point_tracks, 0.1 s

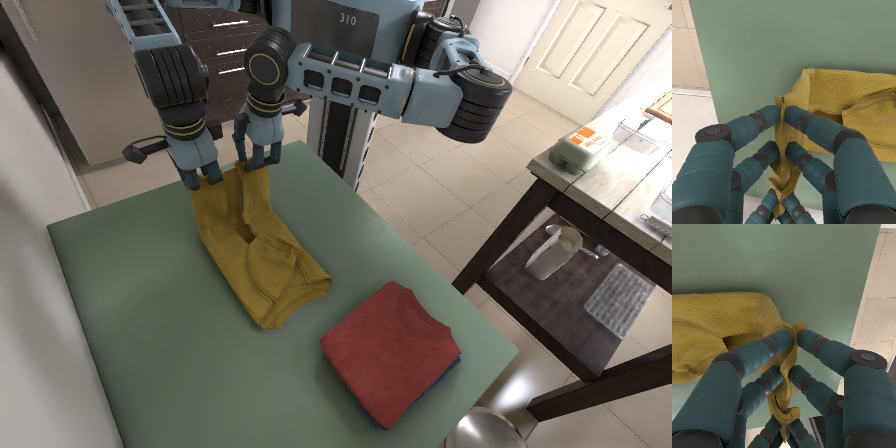R -249 -81 604, -19 47 86, -58 -76 28, 1, tips 19 0 130, 19 17 131, -19 11 132, -19 -7 132. L -162 -126 658, -31 53 79, 58 76 -28, 0, tips 19 6 130, 19 -10 131, -19 -10 133, -19 7 132. Base. Camera 596, 14 -64 -76
0: (185.9, 132.0, 0.500)
1: (201.4, 182.6, 0.601)
2: (196.0, 174.4, 0.607)
3: (0.019, 0.000, 0.130)
4: (0.019, 0.017, 0.131)
5: (-0.019, 0.011, 0.132)
6: (-0.019, -0.007, 0.132)
10: (261.9, 111.8, 0.563)
11: (256.4, 163.2, 0.655)
12: (251.3, 156.1, 0.661)
13: (0.019, 0.006, 0.130)
14: (0.019, -0.010, 0.131)
15: (-0.019, -0.010, 0.133)
16: (-0.019, 0.007, 0.132)
base: (0.000, 0.000, 0.000)

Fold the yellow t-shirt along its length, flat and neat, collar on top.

0: (193.5, 138.7, 0.486)
1: (206.8, 188.6, 0.587)
2: (201.5, 180.3, 0.592)
3: (0.019, 0.022, 0.114)
4: (0.019, -0.019, 0.109)
5: (-0.019, -0.030, 0.103)
6: (-0.019, 0.030, 0.102)
10: (269.7, 117.6, 0.548)
11: (262.4, 168.7, 0.641)
12: (257.1, 161.3, 0.646)
13: (0.019, -0.019, 0.115)
14: (0.019, 0.027, 0.105)
15: (-0.019, 0.031, 0.103)
16: (-0.019, -0.030, 0.103)
